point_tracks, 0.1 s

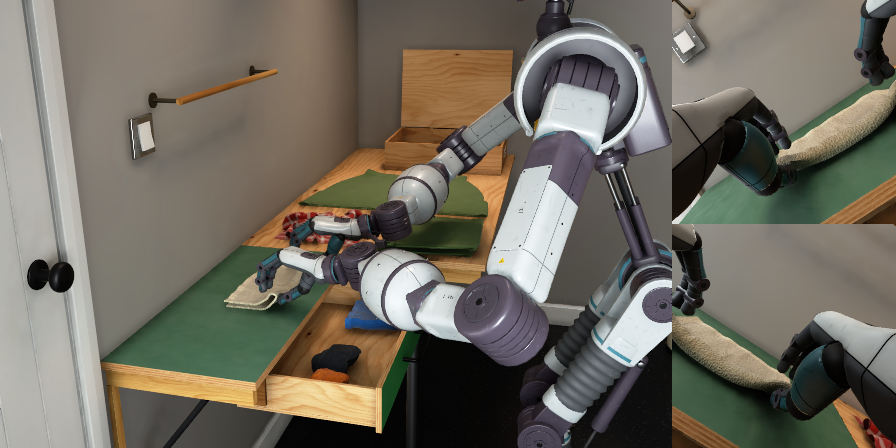R -82 91 1883, -60 74 32, -79 -61 -8, 27, tips 21 35 153, 30 82 154, 6 82 154. L -139 155 1702, -55 68 49, 72 68 -13, 27, tips 22 -35 153, 30 -82 154, 6 -82 154. Base. Camera 1491, -2 -95 -31
0: (330.7, 224.0, 1.844)
1: (310.1, 264.0, 1.885)
2: (295.5, 253.0, 1.881)
3: (0.021, 0.035, 0.153)
4: (0.030, 0.082, 0.154)
5: (0.006, 0.082, 0.154)
10: (302.6, 255.8, 1.643)
11: (282.3, 296.9, 1.698)
12: (267.9, 282.8, 1.705)
13: (0.022, -0.035, 0.153)
14: (0.030, -0.082, 0.154)
15: (0.006, -0.082, 0.154)
base: (0.000, 0.000, 0.000)

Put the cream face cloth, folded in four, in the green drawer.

0: (330.6, 224.0, 1.844)
1: (310.8, 264.7, 1.885)
2: (294.6, 252.4, 1.881)
3: (0.021, 0.032, 0.153)
4: (0.029, 0.084, 0.154)
5: (0.006, 0.085, 0.154)
10: (302.6, 255.8, 1.643)
11: (283.0, 297.6, 1.698)
12: (267.1, 282.0, 1.705)
13: (0.022, -0.032, 0.153)
14: (0.030, -0.084, 0.154)
15: (0.006, -0.085, 0.154)
